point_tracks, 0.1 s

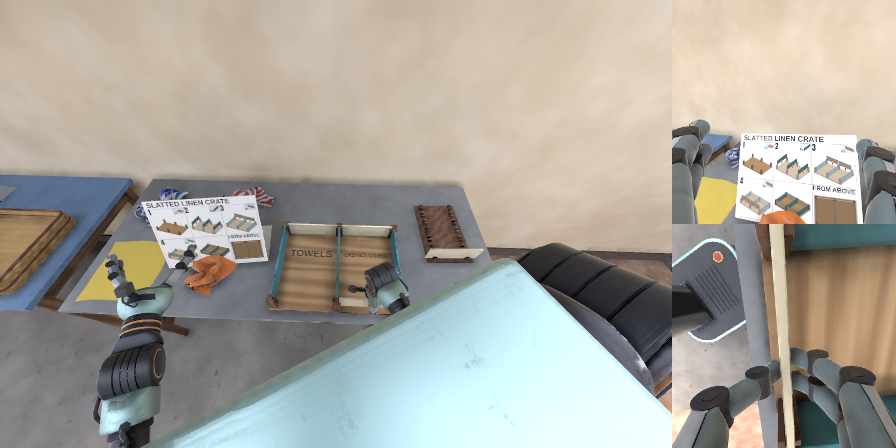R 123 270 786, 1 55 84, 5 -84 55, 2, tips 0 -9 145, 12 10 146, -12 10 146. L -420 75 520, -32 -75 58, 94 -16 32, 126, tips 0 75 145, 12 -74 147, -12 -74 147. Base. Head -25 55. Camera 903, 0 -57 -82
0: (374.6, 289.8, 0.685)
1: (370.1, 303.2, 0.780)
2: (369.8, 296.9, 0.792)
3: (0.000, -0.009, 0.145)
4: (0.012, 0.010, 0.146)
5: (-0.012, 0.010, 0.146)
10: (145.0, 305.0, 0.450)
11: (189.7, 249.2, 0.543)
12: (114.5, 262.1, 0.497)
13: (0.000, 0.075, 0.145)
14: (0.012, -0.074, 0.147)
15: (-0.012, -0.074, 0.147)
base: (0.000, 0.000, 0.000)
head: (-0.437, 0.958)

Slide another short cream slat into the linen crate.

0: (374.4, 290.2, 0.689)
1: (369.9, 303.2, 0.784)
2: (369.7, 297.4, 0.795)
3: (0.000, 0.017, 0.130)
4: (0.012, -0.014, 0.133)
5: (-0.012, -0.013, 0.134)
10: (145.1, 305.0, 0.450)
11: (189.7, 249.2, 0.543)
12: (114.6, 262.1, 0.496)
head: (-0.434, 0.958)
